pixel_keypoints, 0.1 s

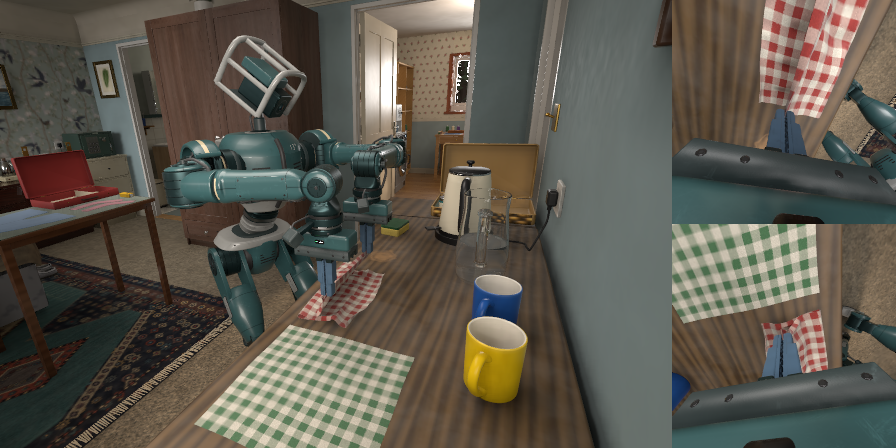R -16 126 679, 4 95 32, -91 -10 40, 2. L 79 59 866, 3 94 33, -91 -11 40, 2. Base. Camera 413, -4 -95 -32

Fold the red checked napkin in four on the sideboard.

R497532508506619505493615509 L537484505535552503540552506 B500500500
